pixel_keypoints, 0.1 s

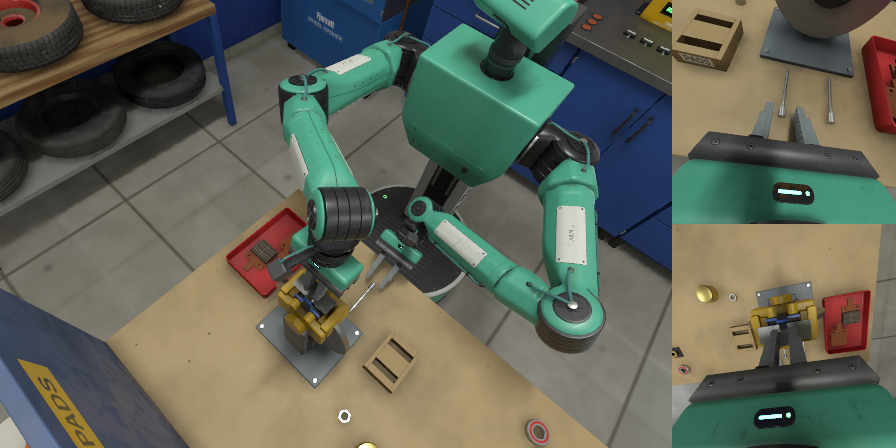R -37 113 647, -21 61 77, -74 -61 28, 14. L 104 141 949, -57 80 18, -76 -60 26, 31. Base. Camera 909, 9 -50 -86

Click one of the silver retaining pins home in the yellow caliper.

R491544524482604524474593518 L564530511529576510544595510 B500500500
